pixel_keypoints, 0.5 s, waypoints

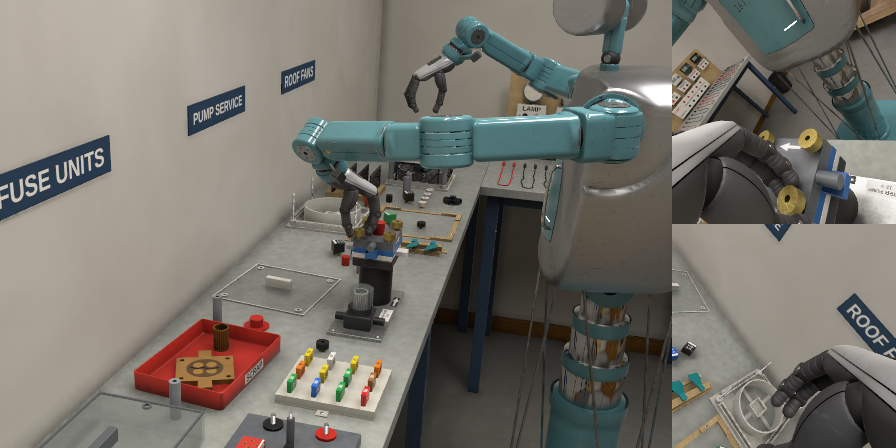R 234 -304 2047, -4 95 32, -100 -4 -2, 36, tips 14 21 124, 24 72 125, 6 73 125. L 46 12 1614, -3 95 32, -81 16 -56, 25, tips 15 -27 124, 24 -67 125, 7 -66 125. Base. Camera 699, 4 -95 -32

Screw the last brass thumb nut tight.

R592256500598326500579325500t500500500i500499500m500500500 L528391478514482476537475481t501508500i500493500m499490500 B500500500
